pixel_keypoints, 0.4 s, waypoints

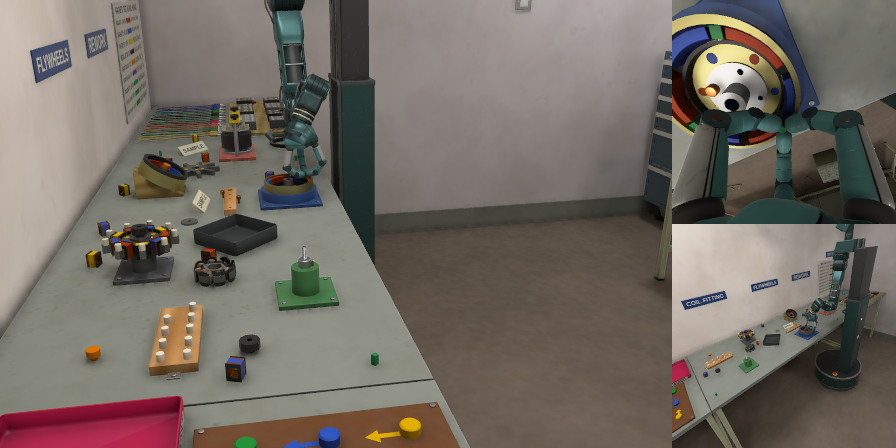R -85 -131 1793, 10 91 40, 75 -33 57, 6, tips 0 -12 135, 9 5 135, -10 6 135. Base. Camera 1321, -2 -94 -34

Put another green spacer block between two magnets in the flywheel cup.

R464366500464432499473425501t500497500i502501500m498501500 B500500500
